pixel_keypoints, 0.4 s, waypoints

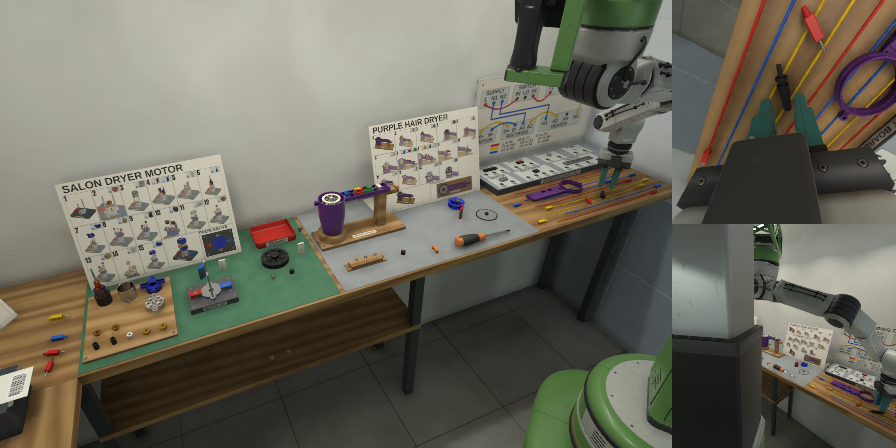R 950 -140 1517, 1 86 51, -88 -23 41, 25. Base. Camera 793, -3 -83 -55

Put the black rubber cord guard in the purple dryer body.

R775404512772453511757449511
